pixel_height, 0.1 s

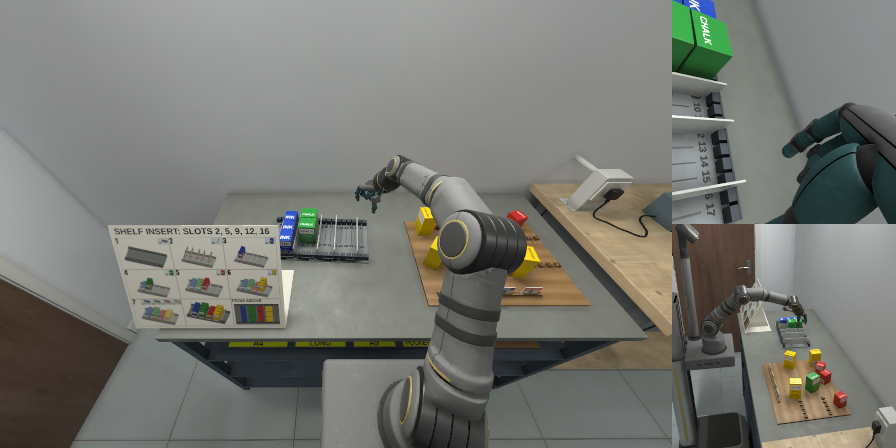R 100 521 597, 3 100 3, -61 -1 79, 44, tips 12 1 104, 13 78 105, 5 36 62. Base. Head 0 46. Camera 682, 0 72 70, 100 0 0

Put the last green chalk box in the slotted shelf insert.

R375204153497518504501t500499500i500501500m500500499
